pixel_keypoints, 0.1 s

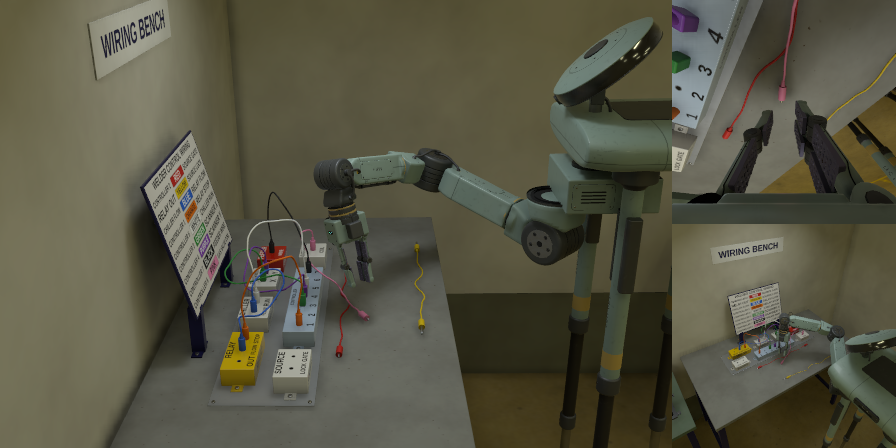R 51 121 1765, 23 95 22, 84 -30 44, 28. Base. Camera 877, -3 -93 -37

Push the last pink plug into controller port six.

R508522516512601509530591507 B500500500
